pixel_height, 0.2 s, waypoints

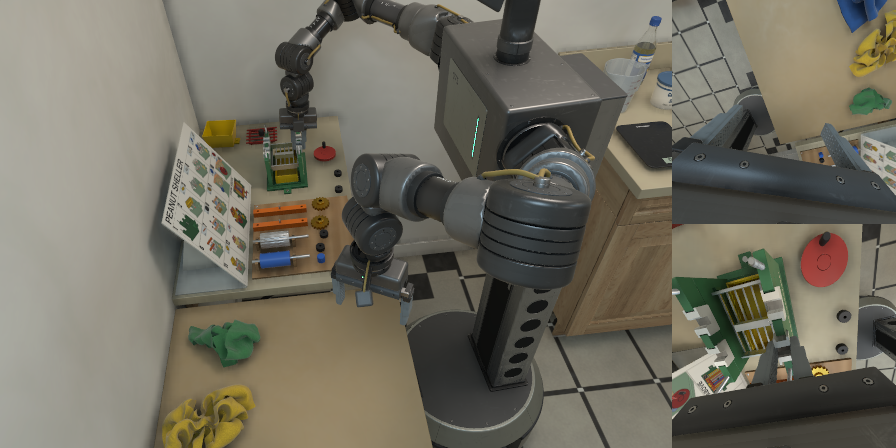R -169 942 1317, -8 100 -1, 99 8 9, 18. L 22 745 545, -1 100 0, -92 -1 40, 110. Base. Camera 1059, -4 70 71, 100 6 0

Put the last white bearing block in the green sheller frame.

R298147105501500492482 L370305314500501499500 B500500500
